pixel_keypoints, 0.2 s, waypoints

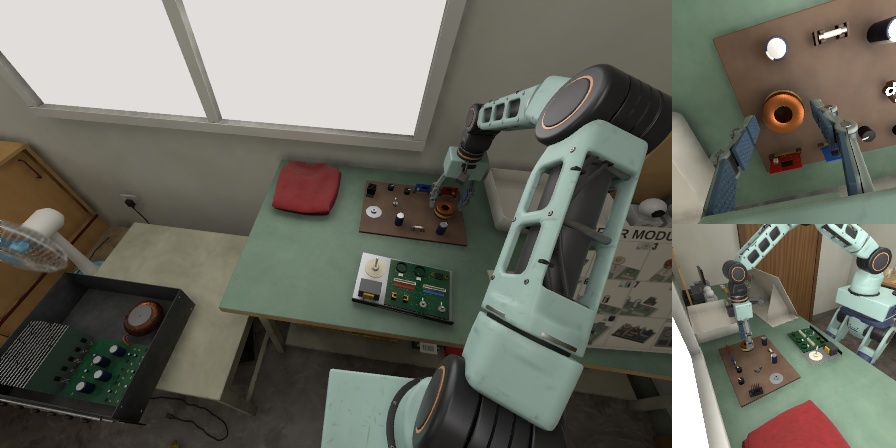R 341 -65 870, 0 62 78, -99 -13 10, 72. Base. Camera 697, 0 -63 -78

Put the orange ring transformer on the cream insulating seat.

R621428514 B500500500
